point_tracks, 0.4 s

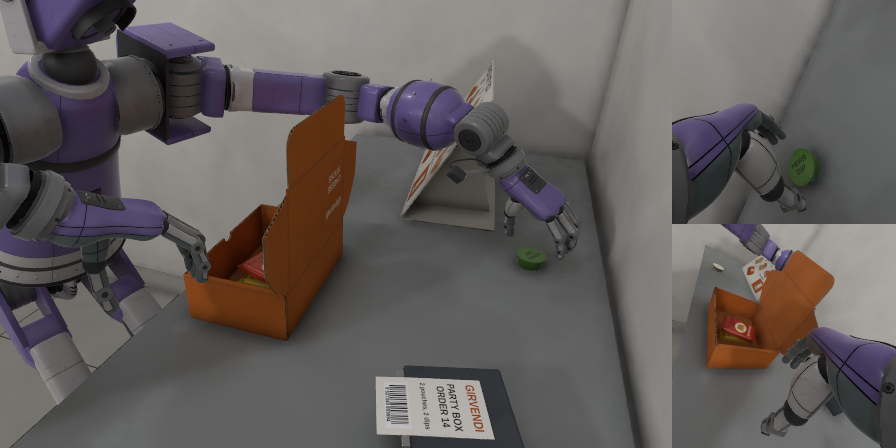R -207 66 561, 14 82 55, 82 -41 40, 80, tips 15 -1 124, 21 94 125, 4 94 125, -13 94 122. L 348 29 869, 24 72 65, -69 -34 64, 81, tips 14 1 124, 21 -94 125, 4 -95 125, -12 -95 122. Base. Camera 1336, 0 -88 -47
0: (110.3, 190.0, 0.495)
1: (107.1, 302.5, 0.540)
2: (193.2, 262.0, 0.581)
3: (0.015, -0.001, 0.124)
4: (0.021, 0.094, 0.125)
5: (0.004, 0.094, 0.125)
6: (-0.013, 0.094, 0.122)
10: (535.1, 186.8, 0.791)
11: (507.7, 229.3, 0.901)
12: (562.2, 250.1, 0.837)
13: (0.014, 0.001, 0.124)
14: (0.021, -0.094, 0.125)
15: (0.004, -0.095, 0.125)
16: (-0.012, -0.095, 0.122)
base: (0.000, 0.000, 0.000)

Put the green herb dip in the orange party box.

0: (110.4, 189.9, 0.495)
1: (107.0, 302.5, 0.540)
2: (193.4, 261.8, 0.581)
4: (0.021, 0.095, 0.125)
6: (-0.013, 0.095, 0.122)
10: (533.6, 189.4, 0.792)
11: (506.7, 231.6, 0.902)
12: (560.2, 252.3, 0.839)
13: (0.015, -0.001, 0.124)
14: (0.021, -0.091, 0.125)
15: (0.004, -0.092, 0.125)
16: (-0.012, -0.092, 0.122)
